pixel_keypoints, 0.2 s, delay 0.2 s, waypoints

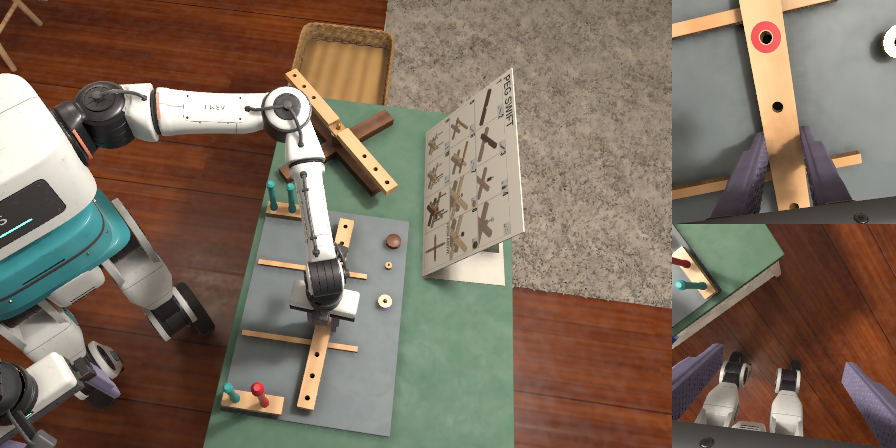R -391 286 795, -2 47 88, -78 55 -31, 128. L -26 215 1177, -2 47 88, 98 19 -8, 34. Base. Camera 1172, 2 -47 -88

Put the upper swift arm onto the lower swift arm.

R196768500 L488612486492643488482640486 B499500500
